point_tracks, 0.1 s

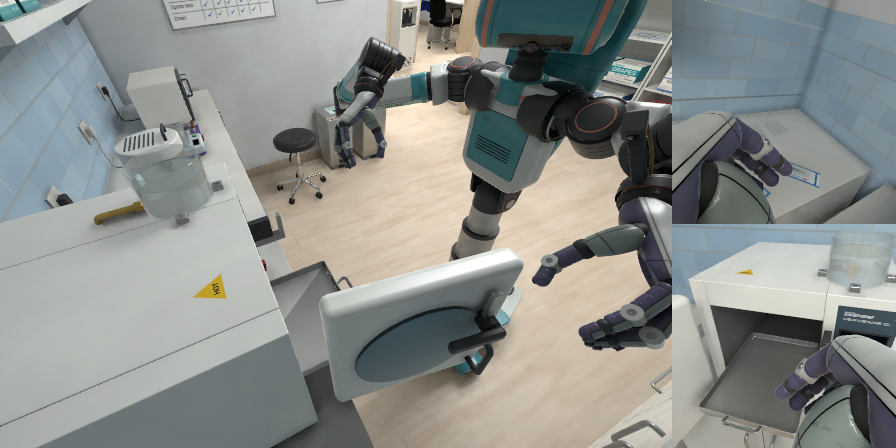R 62 -145 642, 32 94 12, -91 34 -24, 54, tips 15 12 122, 21 81 123, 4 81 123, -12 81 120, -27 85 106. L 246 83 313, -75 57 33, -16 -64 75, 53, tips 15 -12 122, 21 -81 123, 4 -81 123, -12 -81 120, -28 -85 106. Camera 1566, -6 -74 -67
0: (346.4, 100.4, 0.628)
1: (378.8, 150.9, 0.651)
2: (348.5, 160.6, 0.633)
3: (0.015, 0.012, 0.122)
4: (0.021, 0.081, 0.123)
5: (0.004, 0.081, 0.123)
6: (-0.012, 0.081, 0.120)
7: (-0.027, 0.085, 0.106)
10: (701.7, 239.1, 0.274)
11: (545.5, 275.5, 0.341)
12: (598.4, 334.8, 0.286)
13: (0.015, -0.012, 0.122)
14: (0.021, -0.081, 0.123)
15: (0.004, -0.081, 0.123)
16: (-0.012, -0.081, 0.120)
17: (-0.028, -0.085, 0.106)

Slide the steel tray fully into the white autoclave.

0: (355.1, 125.3, 0.622)
1: (380.3, 177.6, 0.657)
2: (356.6, 185.1, 0.637)
3: (0.015, 0.017, 0.122)
4: (0.021, 0.072, 0.123)
5: (0.004, 0.070, 0.123)
6: (-0.012, 0.070, 0.120)
7: (-0.027, 0.076, 0.108)
10: (694.0, 247.8, 0.258)
11: (534.4, 283.1, 0.331)
12: (568.3, 332.4, 0.284)
13: (0.015, -0.017, 0.122)
14: (0.021, -0.072, 0.123)
15: (0.004, -0.070, 0.123)
16: (-0.012, -0.070, 0.120)
17: (-0.028, -0.076, 0.108)
